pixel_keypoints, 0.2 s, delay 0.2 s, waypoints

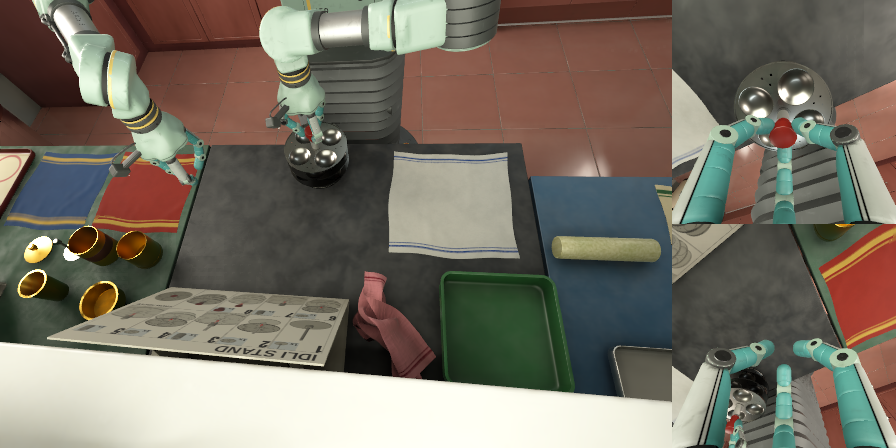R -302 -108 717, 12 44 89, -41 -79 44, 26, tips 0 -21 147, 18 10 146, -18 11 146. L -57 -210 785, 12 44 89, -99 1 13, 24, tips 0 18 146, 17 -11 145, -19 -10 146. Base. Camera 751, -12 -44 -89

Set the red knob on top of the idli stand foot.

R319362499356431501351411498t500500499i500500500m500500500 L463299504471352510477369496t500469481i464524469m539522468 B500500500
